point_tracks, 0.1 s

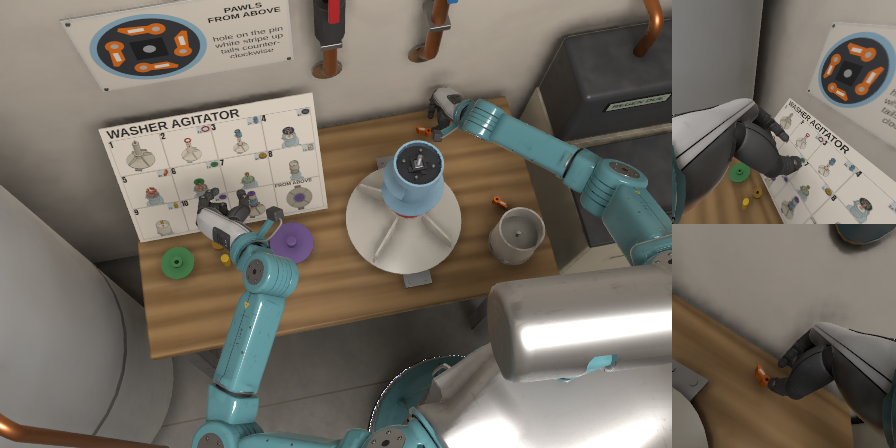R 220 -231 1646, -21 35 91, -18 -93 31, 11, tips 15 28 124, 15 65 126, 6 43 74. L -195 -53 1306, 6 -59 81, 100 8 -2, 18, tips 15 -24 124, 15 -70 126, 6 -43 74. Base. Camera 1541, 0 -32 -95
0: (451.1, 93.5, 1.536)
1: (433.8, 126.7, 1.641)
2: (430.8, 114.5, 1.651)
3: (0.015, 0.028, 0.124)
4: (0.015, 0.065, 0.126)
5: (0.006, 0.043, 0.074)
10: (213.1, 233.5, 1.209)
11: (236.8, 194.1, 1.305)
12: (216.0, 192.5, 1.306)
13: (0.015, -0.024, 0.124)
14: (0.015, -0.070, 0.126)
15: (0.006, -0.043, 0.074)
base: (0.000, 0.000, 0.000)

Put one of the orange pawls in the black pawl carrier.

0: (447.6, 99.0, 1.551)
1: (430.7, 131.7, 1.656)
2: (427.7, 119.4, 1.666)
3: (0.015, 0.028, 0.125)
10: (212.9, 233.5, 1.209)
11: (236.7, 194.2, 1.306)
12: (215.8, 192.6, 1.307)
13: (0.014, -0.023, 0.124)
15: (0.006, -0.044, 0.074)
